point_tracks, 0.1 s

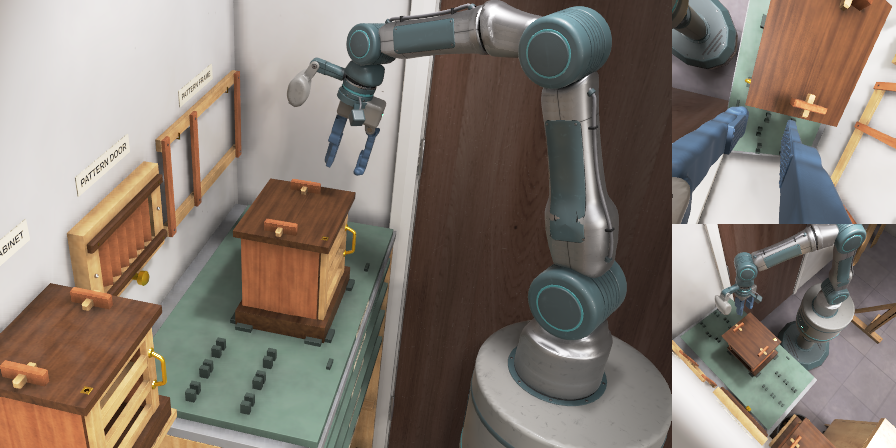R -4 -127 1499, -29 81 51, -93 -36 4, 45. Base. Camera 967, 5 -85 -52
0: (351.2, 105.4, 1.438)
1: (348.0, 164.8, 1.498)
2: (317.7, 153.1, 1.500)
base: (0.000, 0.000, 0.000)

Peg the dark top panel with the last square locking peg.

0: (377.4, 112.4, 1.424)
1: (362.8, 170.4, 1.485)
2: (334.1, 154.2, 1.482)
